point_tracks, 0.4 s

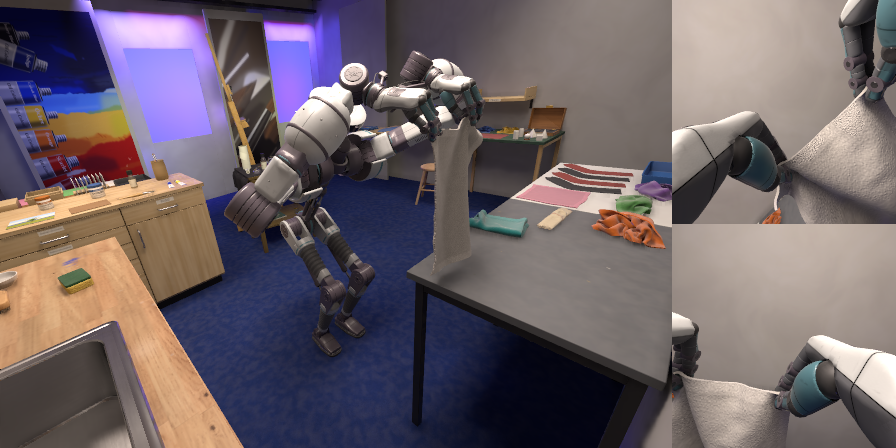R 261 -247 825, 64 69 33, 46 0 -89, 0, tips 22 48 154, 29 65 156, 5 61 155. L 406 -313 933, 48 86 19, -47 7 88, 0, tips 23 -52 154, 25 -69 156, 5 -61 155. Base. Camera 1407, -8 -91 -41
0: (406.6, 94.0, 0.786)
1: (429.2, 132.0, 0.834)
2: (434.7, 130.0, 0.817)
3: (0.022, 0.048, 0.154)
4: (0.029, 0.065, 0.156)
5: (0.005, 0.061, 0.155)
10: (452.8, 82.6, 0.911)
11: (466.0, 121.1, 0.942)
12: (471.6, 118.7, 0.924)
13: (0.023, -0.052, 0.154)
14: (0.025, -0.069, 0.156)
15: (0.005, -0.061, 0.155)
base: (0.000, 0.000, 0.000)

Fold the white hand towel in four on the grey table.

0: (405.3, 91.5, 0.787)
1: (428.2, 130.0, 0.833)
2: (433.6, 127.8, 0.815)
3: (0.025, 0.083, 0.140)
4: (0.029, 0.042, 0.146)
5: (0.006, 0.052, 0.149)
10: (452.1, 82.2, 0.909)
11: (464.5, 121.1, 0.943)
12: (470.2, 118.8, 0.926)
13: (0.025, -0.082, 0.139)
14: (0.029, -0.046, 0.146)
15: (0.007, -0.052, 0.149)
